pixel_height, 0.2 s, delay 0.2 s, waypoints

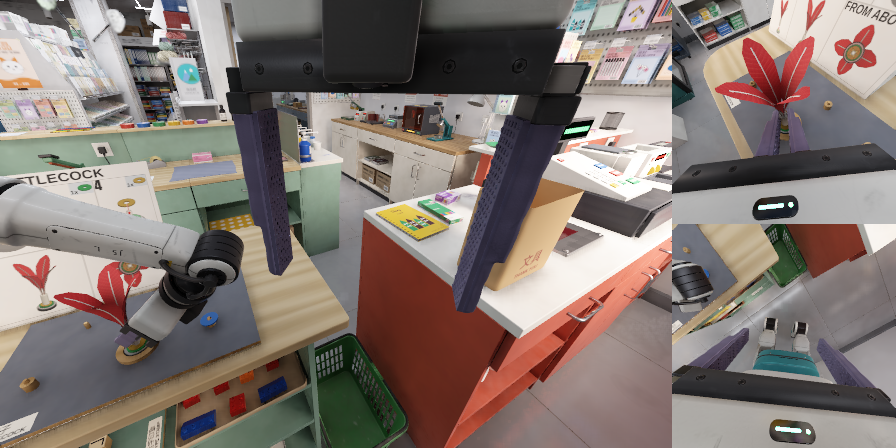R 22 123 144, 0 100 0, 96 0 -27, 128. L -356 379 279, -75 66 3, 4 0 100, 14. Base. Camera 432, 0 50 87, 100 0 0

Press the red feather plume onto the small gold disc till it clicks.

L131334049500500499486 B500500500
